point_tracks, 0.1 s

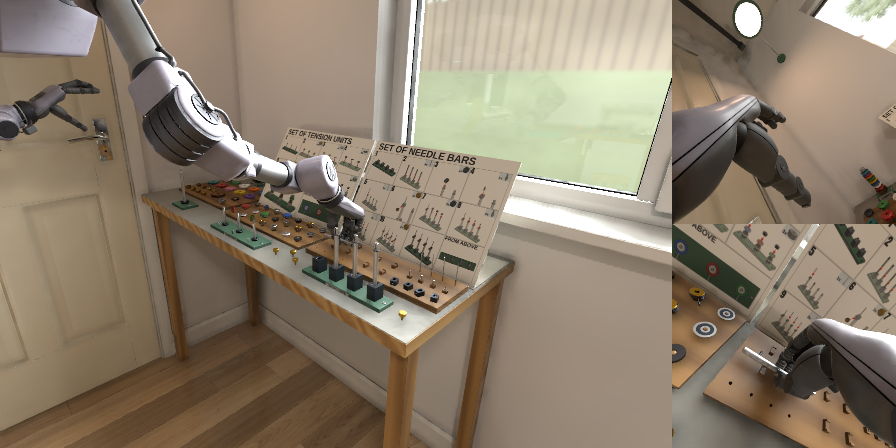R 12 41 996, -5 92 39, 71 -24 67, 4, tips 15 38 124, 21 58 125, 5 57 124, -12 43 56, -28 39 51. L -736 -342 1142, 51 8 86, -34 93 12, 96, tips 15 12 123, 26 -105 124, 5 -106 125, -16 -106 122, -40 -102 103. Base. Camera 434, 1 -94 -35
0: (342.4, 194.8, 0.950)
1: (336.5, 240.0, 0.988)
2: (342.9, 237.5, 1.004)
3: (0.015, 0.038, 0.124)
4: (0.021, 0.058, 0.125)
5: (0.005, 0.057, 0.124)
6: (-0.012, 0.043, 0.056)
7: (-0.028, 0.039, 0.051)
10: (40.0, 93.1, 1.039)
11: (82.1, 126.7, 1.149)
12: (92.4, 88.9, 1.135)
13: (0.015, 0.012, 0.123)
14: (0.026, -0.105, 0.124)
15: (0.005, -0.106, 0.125)
16: (-0.016, -0.106, 0.122)
17: (-0.040, -0.102, 0.103)
base: (0.000, 0.000, 0.000)

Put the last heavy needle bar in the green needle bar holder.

0: (335.5, 184.4, 0.946)
1: (336.0, 231.7, 0.974)
2: (341.4, 229.6, 0.988)
3: (0.016, 0.051, 0.120)
4: (0.021, 0.051, 0.123)
5: (0.005, 0.051, 0.122)
6: (-0.012, 0.042, 0.056)
7: (-0.027, 0.040, 0.051)
10: (39.8, 92.9, 1.039)
11: (81.9, 126.7, 1.148)
12: (92.3, 88.9, 1.135)
